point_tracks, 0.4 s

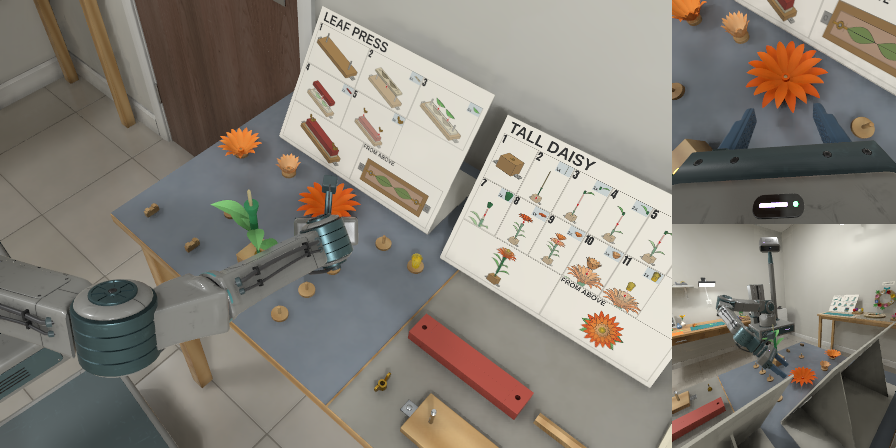R -19 2 1213, -2 -11 99, 100 -2 2, 72. Camera 1793, 0 -63 -78
0: (325.3, 231.8, 1.094)
1: (301.0, 224.6, 1.212)
2: (348.9, 223.7, 1.214)

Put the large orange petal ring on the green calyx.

0: (325.2, 231.3, 1.123)
1: (301.7, 224.3, 1.242)
2: (348.4, 223.4, 1.243)
